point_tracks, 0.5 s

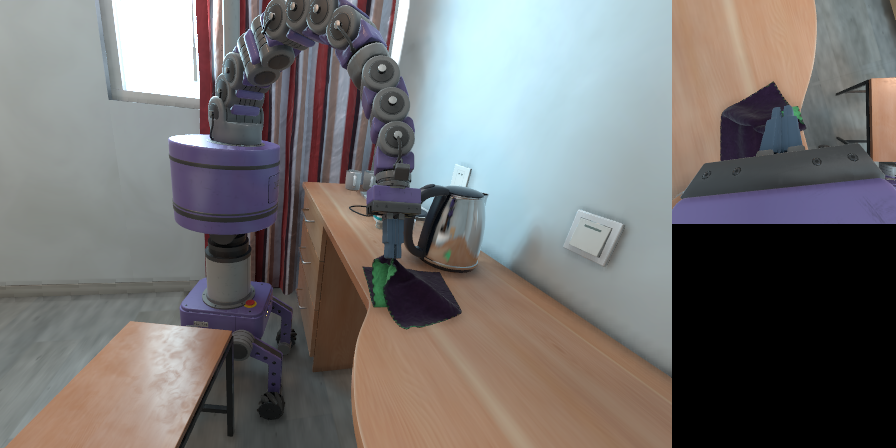R 108 54 579, -4 99 -14, -98 -6 -16, 3. Base. Camera 1118, 11 -93 -35
0: (392.2, 190.0, 0.596)
1: (397.5, 251.5, 0.581)
2: (385.8, 251.0, 0.577)
base: (0.000, 0.000, 0.000)

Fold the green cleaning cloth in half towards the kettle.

0: (380.3, 202.8, 0.672)
1: (384.1, 257.5, 0.658)
2: (372.9, 256.9, 0.655)
